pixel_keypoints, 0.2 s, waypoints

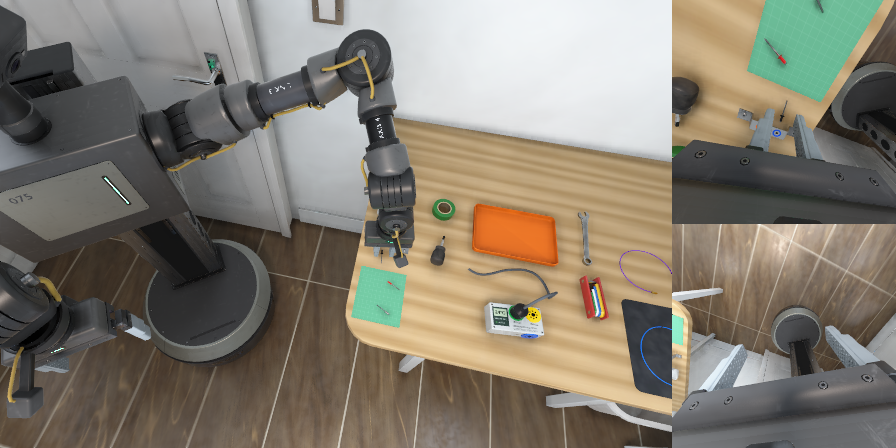R -354 188 550, 0 49 87, -92 34 -20, 110. L 123 71 931, 0 48 87, -100 -4 2, 28. Camera 893, 0 -49 -87

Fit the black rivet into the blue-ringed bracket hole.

R214655500 L553510509537541508556543507
